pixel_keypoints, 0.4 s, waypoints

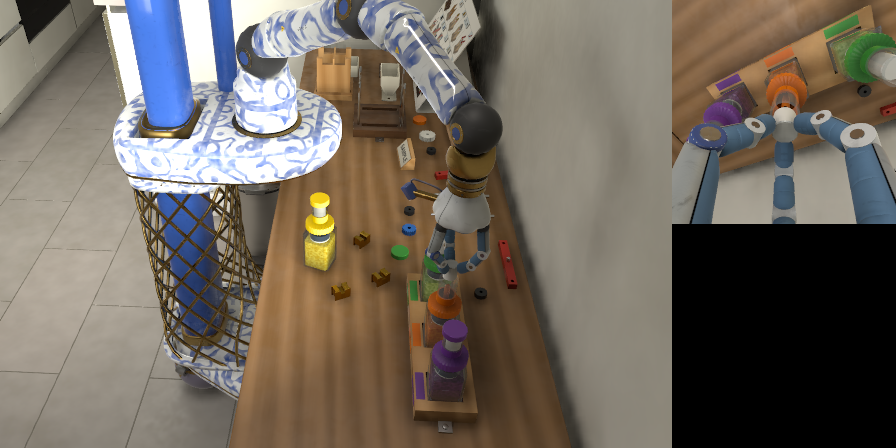R 195 64 1076, -3 80 60, 84 -30 44, 18, tips 0 -17 146, 16 9 146, -14 8 146. Base. Camera 943, 1 -77 -63

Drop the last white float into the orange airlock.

R623483513608572515618566509t501511495i487491493m509494495 B500500500
